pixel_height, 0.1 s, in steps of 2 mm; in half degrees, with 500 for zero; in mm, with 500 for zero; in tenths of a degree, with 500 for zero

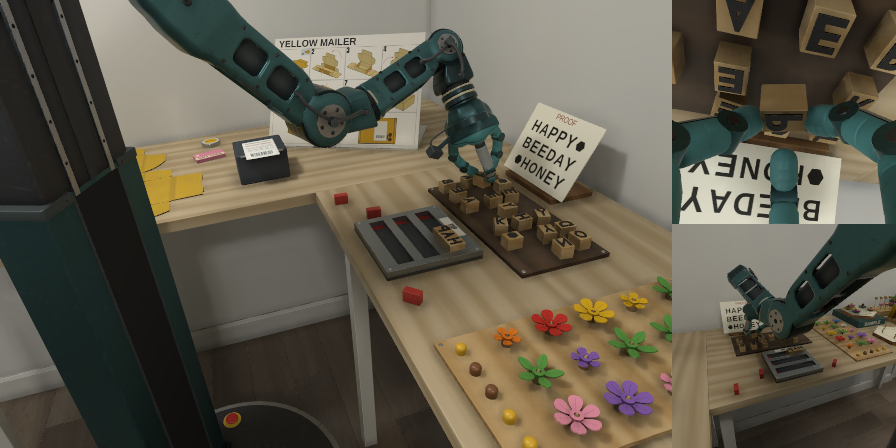R 261 398 878, 37 91 20, -7 -19 98, 26, tips 0 -23 152, 20 12 153, -15 9 150. Base. Camera 1317, -4 49 87, 100 9 0

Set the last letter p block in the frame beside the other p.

R472174461499465497485t500504499i494496498m501500500 B500500500
